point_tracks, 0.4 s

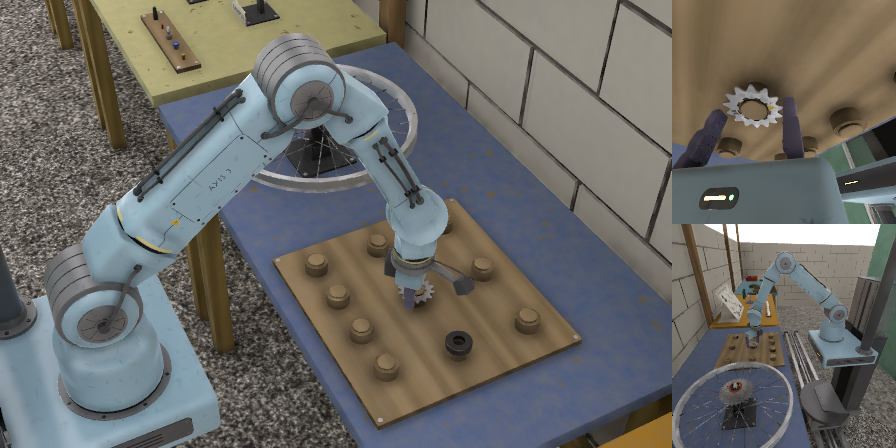R 123 126 1502, 1 73 68, -33 64 -69, 70. Base. Camera 1949, -1 -74 -67
0: (412.9, 247.1, 1.421)
1: (416.4, 280.1, 1.533)
2: (401.5, 318.0, 1.471)
base: (0.000, 0.000, 0.000)

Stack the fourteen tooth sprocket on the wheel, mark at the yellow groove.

0: (412.6, 246.7, 1.422)
1: (415.3, 283.1, 1.529)
2: (402.7, 314.9, 1.476)
